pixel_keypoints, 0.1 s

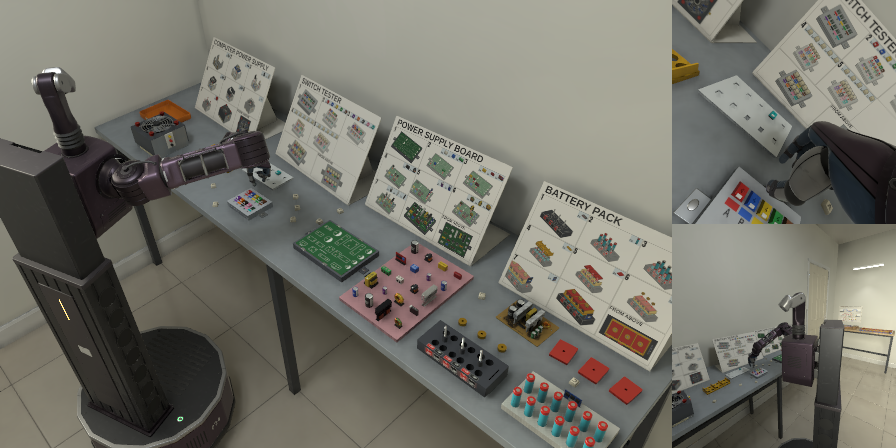R -254 -142 2007, 0 81 59, 74 -40 54, 13, tips 12 21 104, 13 58 106, 5 36 62, -8 34 55, -18 33 50. Base. Camera 1210, -6 -77 -64

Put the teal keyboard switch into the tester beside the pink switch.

R429372522430420524435416521t500501500i500500500m500500500r500500499l500500500 B500500500
